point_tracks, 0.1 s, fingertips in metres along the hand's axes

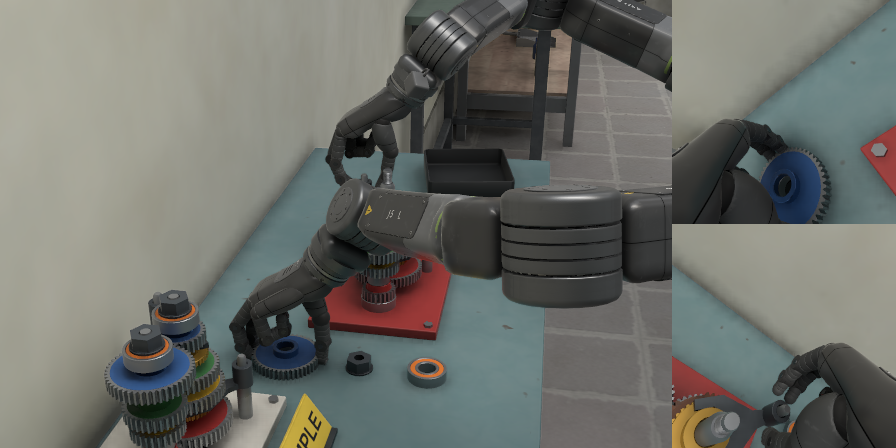R 40 -60 1264, 3 91 42, -97 -7 21, 31, tips 15 24 124, 24 70 125, 6 70 125, -10 40 66, -21 39 60. L -60 156 1102, 2 91 41, 98 7 -21, 73, tips 15 -4 125, 24 -92 125, 6 -92 126, -10 -43 56, -22 -42 51. Base. Camera 1435, -2 -91 -42
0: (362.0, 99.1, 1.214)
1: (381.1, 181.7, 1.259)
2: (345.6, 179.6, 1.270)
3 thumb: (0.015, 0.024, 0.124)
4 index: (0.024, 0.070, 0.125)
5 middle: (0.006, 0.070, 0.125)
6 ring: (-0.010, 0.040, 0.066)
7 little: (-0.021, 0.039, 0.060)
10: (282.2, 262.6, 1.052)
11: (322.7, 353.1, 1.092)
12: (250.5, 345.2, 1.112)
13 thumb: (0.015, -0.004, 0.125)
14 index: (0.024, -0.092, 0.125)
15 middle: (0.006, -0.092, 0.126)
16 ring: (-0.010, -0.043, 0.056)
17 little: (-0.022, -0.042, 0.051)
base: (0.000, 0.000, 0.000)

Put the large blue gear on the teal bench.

0: (362.7, 99.9, 1.214)
1: (379.9, 182.4, 1.260)
2: (348.0, 180.5, 1.270)
3 thumb: (0.015, 0.029, 0.124)
4 index: (0.024, 0.065, 0.125)
5 middle: (0.006, 0.065, 0.125)
10: (282.4, 261.4, 1.052)
11: (317.2, 351.3, 1.093)
12: (256.1, 344.7, 1.110)
13 thumb: (0.016, -0.024, 0.124)
14 index: (0.023, -0.082, 0.125)
15 middle: (0.006, -0.082, 0.125)
16 ring: (-0.010, -0.044, 0.056)
17 little: (-0.021, -0.041, 0.052)
